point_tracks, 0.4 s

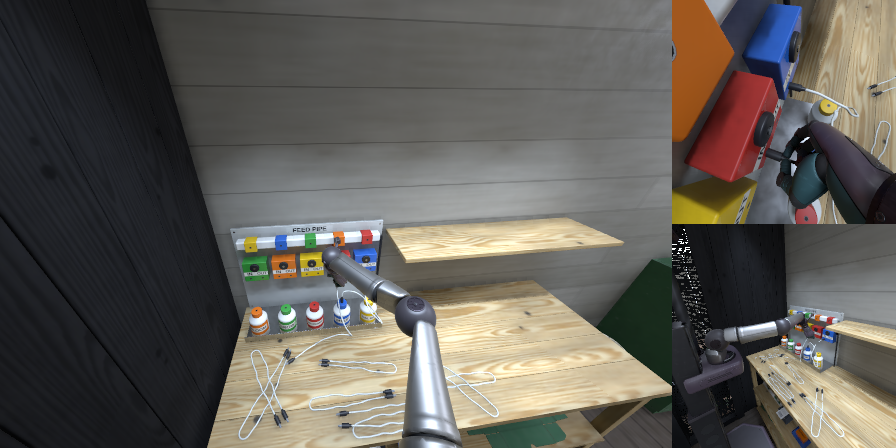R -18 244 1021, -50 44 75, 86 40 33, 0, tips 17 43 104, 18 59 107, 7 45 63, -10 42 56, -22 42 51. Base. Camera 928, 0 -88 -47
0: (345.0, 269.1, 0.931)
1: (329.2, 276.0, 1.018)
2: (332.9, 277.3, 1.024)
3: (0.017, 0.043, 0.104)
4: (0.018, 0.059, 0.107)
5: (0.007, 0.045, 0.063)
6: (-0.010, 0.042, 0.056)
7: (-0.022, 0.042, 0.051)
base: (0.000, 0.000, 0.000)

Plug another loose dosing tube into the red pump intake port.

0: (345.0, 266.7, 0.940)
1: (329.3, 273.6, 1.027)
2: (333.1, 274.9, 1.033)
3: (0.022, 0.066, 0.085)
4: (0.026, 0.030, 0.086)
5: (0.007, 0.045, 0.062)
6: (-0.011, 0.042, 0.056)
7: (-0.021, 0.041, 0.052)
base: (-0.001, 0.000, -0.001)
